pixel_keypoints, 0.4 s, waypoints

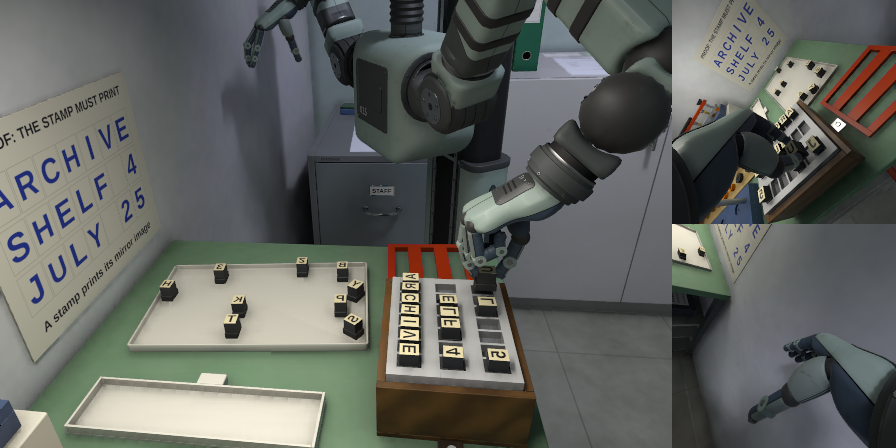R -127 -342 1029, 5 88 47, -93 21 -30, 81, tips 13 -10 103, 18 89 104, 3 90 105, -11 90 102. L 166 49 542, 4 88 47, 99 3 -13, 6, tips 13 -26 104, 13 -52 105, 6 -37 53, -9 -36 47. Base. Camera 425, -5 -88 -47

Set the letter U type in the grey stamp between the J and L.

R432160500 L660429512657579510640579508t501490497i502508498m500500500r500500501 B500500500
